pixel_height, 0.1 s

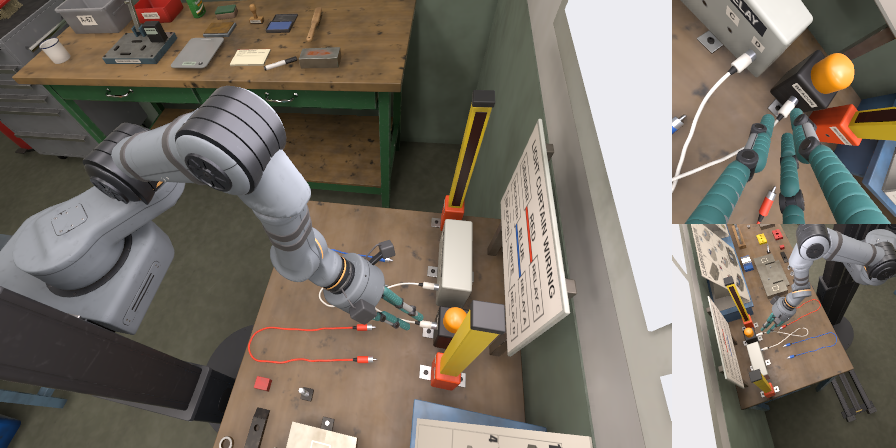R 59 706 222, 61 78 -13, 76 -62 -17, 24. Base. Camera 794, -11 83 54, 99 13 0

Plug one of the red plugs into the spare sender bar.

R386313098499492501513
